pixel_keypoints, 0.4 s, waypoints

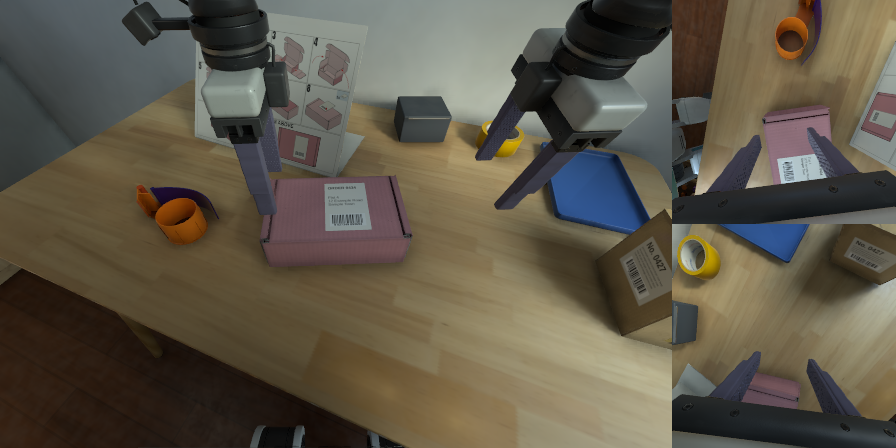R 234 -70 401, -1 50 87, 5 87 -50, 80. L -96 -59 402, 1 64 77, -5 -77 64, 80. Base. Head 0 50. Camera 423, 0 -64 -77

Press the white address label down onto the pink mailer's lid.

R714321502647390501670469501 L321304437372401455353472445
